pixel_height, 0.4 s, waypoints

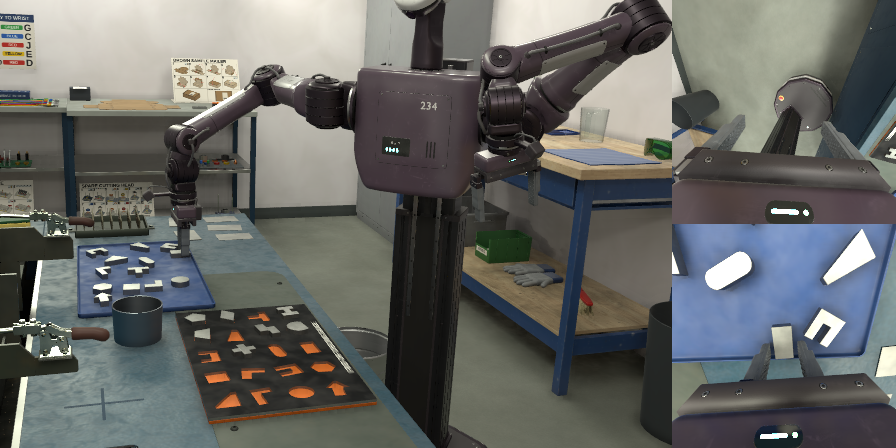R -370 595 1931, 0 100 0, -36 0 93, 39. L 348 340 1468, 17 96 21, -91 23 -34, 110. Base. Camera 621, 1 26 97, 100 -4 0

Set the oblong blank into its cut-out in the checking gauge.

R182248023500499501461 L506206281499502501500 B500500500
